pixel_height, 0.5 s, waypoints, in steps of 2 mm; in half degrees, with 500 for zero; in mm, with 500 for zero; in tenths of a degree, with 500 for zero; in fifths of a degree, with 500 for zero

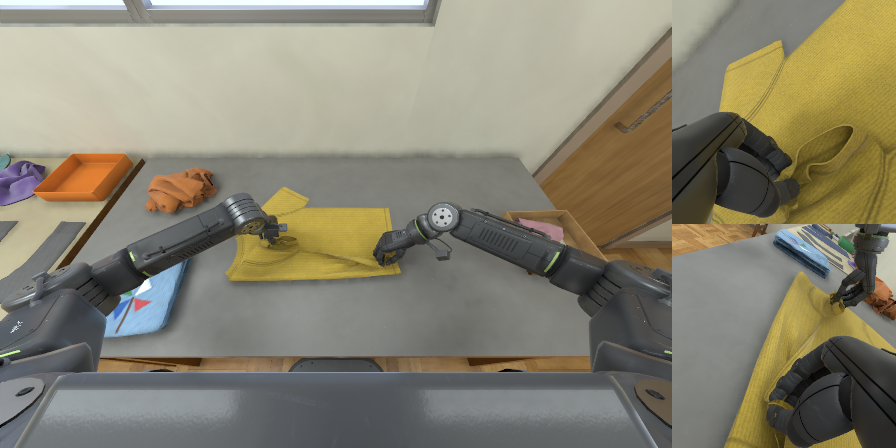R 140 570 274, -7 98 -18, -99 -5 9, 1, tips 13 35 102, 18 49 105, 3 49 104, -11 46 102, -23 47 92. L -184 569 343, 0 97 -25, 0 -25 -97, 0, tips 13 -38 103, 18 -49 106, 3 -47 104, -10 -43 102, -23 -45 92. Base. Head 0 54. Camera 1385, 0 82 58, 100 0 0

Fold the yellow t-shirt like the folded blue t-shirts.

R387266418487500500499t501507497i500494498m500497499r500500500l500500500 L271242414502500500500t501491497i500508497m500502499r500500500l500500500 B500500500
